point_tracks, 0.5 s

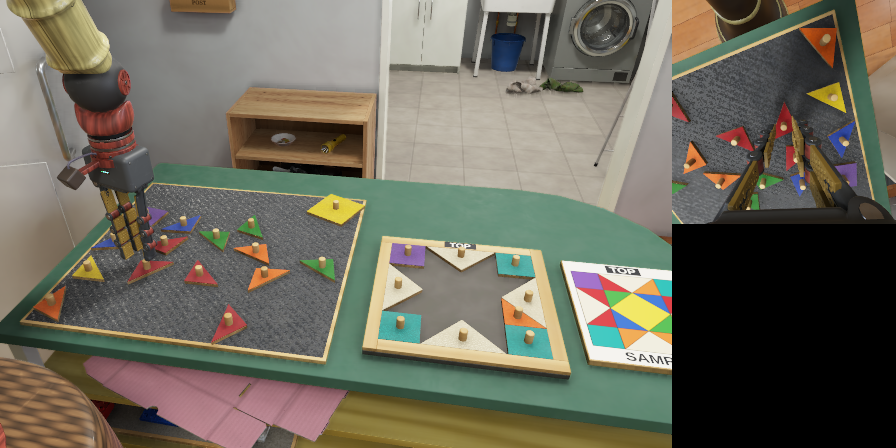R -328 36 894, 1 84 54, -89 -24 39, 26. Camera 1430, -1 -84 -55
0: (122.2, 181.2, 0.828)
1: (149.2, 248.1, 0.884)
2: (128.4, 241.0, 0.903)

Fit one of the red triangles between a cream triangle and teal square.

0: (123.4, 181.1, 0.830)
1: (150.2, 248.0, 0.886)
2: (129.5, 240.8, 0.904)
